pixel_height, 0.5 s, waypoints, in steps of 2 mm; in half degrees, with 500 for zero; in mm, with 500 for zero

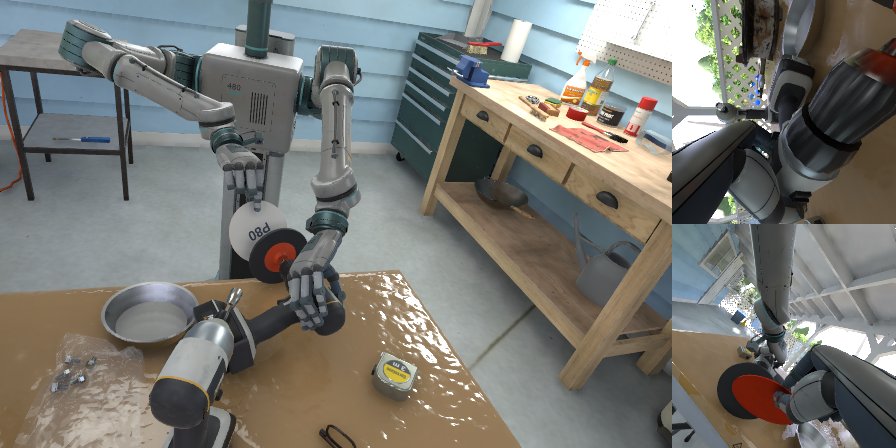R -80 466 770, 28 83 -48, 43 -55 -71, 0, tips 16 47 121, 16 58 121, 7 35 74, -8 28 64, -17 31 57. L 71 520 552, 46 73 -51, 72 4 69, 57, tips 15 -11 123, 21 -84 123, 5 -82 123, -12 -80 120, -28 -78 107. Camera 1407, 9 53 85, 98 -18 0

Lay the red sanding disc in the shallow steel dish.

R219206478478519491501t501512495i502486496m501498498r500500499l501500501 L323326432509501517485t499465490i500521499m499519495r501505499l500500500
